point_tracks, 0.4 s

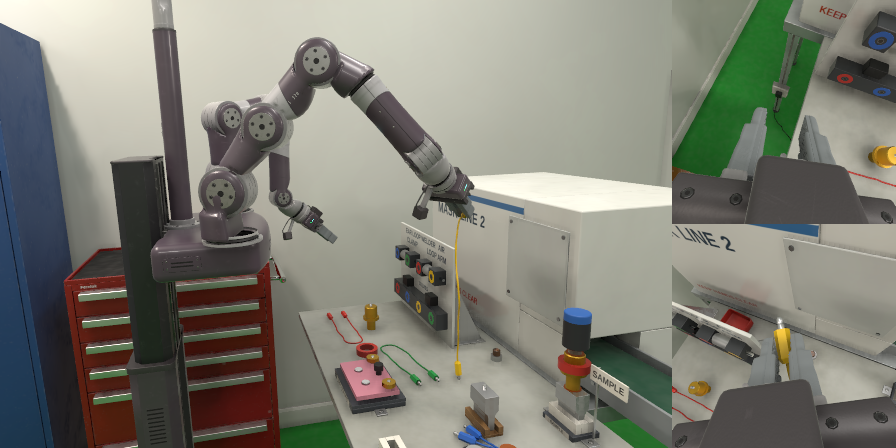R 299 -32 1115, 56 49 67, 71 13 -69, 14. L -20 45 1615, 70 58 42, 40 17 -90, 34. Base. Camera 594, -3 -98 -19
0: (442.3, 181.2, 1.034)
1: (456.7, 208.4, 1.127)
2: (470.0, 210.1, 1.103)
10: (303.2, 215.3, 1.565)
11: (332.2, 237.8, 1.591)
12: (326.0, 234.7, 1.639)
base: (0.000, 0.000, 0.000)

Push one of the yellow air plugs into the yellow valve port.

0: (409.6, 212.8, 1.129)
1: (435.0, 241.9, 1.193)
2: (440.2, 243.6, 1.175)
10: (303.1, 215.4, 1.565)
11: (332.1, 237.8, 1.591)
12: (325.9, 234.7, 1.640)
